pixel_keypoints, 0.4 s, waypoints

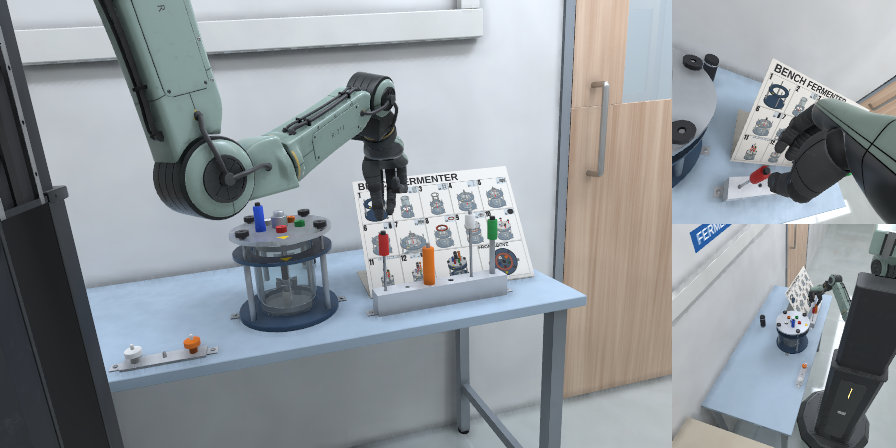R 98 -31 923, 8 97 24, 32 -26 91, 29, tips 20 32 149, 30 80 150, 8 80 150, -13 49 80. Base. Camera 439, -8 -97 -24

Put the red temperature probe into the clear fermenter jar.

R544440519544526519549517518t500500500i500500500r500500500
